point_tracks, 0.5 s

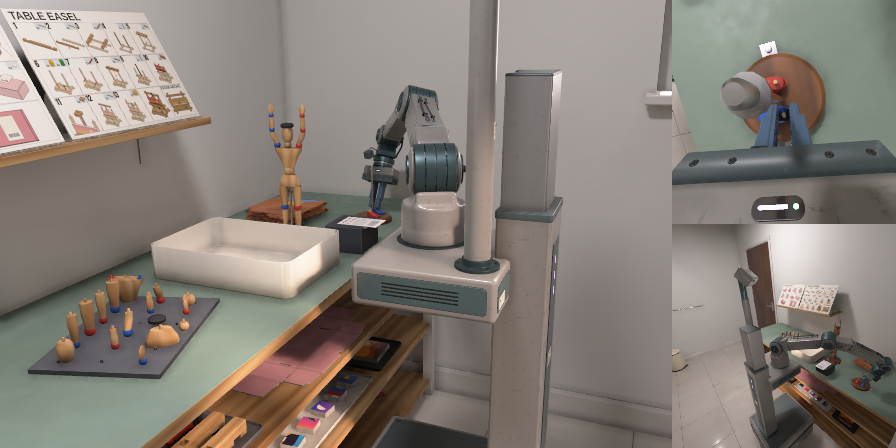R 125 -64 2097, -21 98 -6, -81 -14 56, 13. Base. Camera 564, -3 -96 -27
0: (381.5, 167.1, 2.104)
1: (378.2, 203.9, 2.088)
2: (369.6, 202.6, 2.106)
base: (0.000, 0.000, 0.000)

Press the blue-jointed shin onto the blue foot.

0: (385.9, 159.4, 2.096)
1: (382.7, 196.4, 2.080)
2: (374.0, 195.2, 2.098)
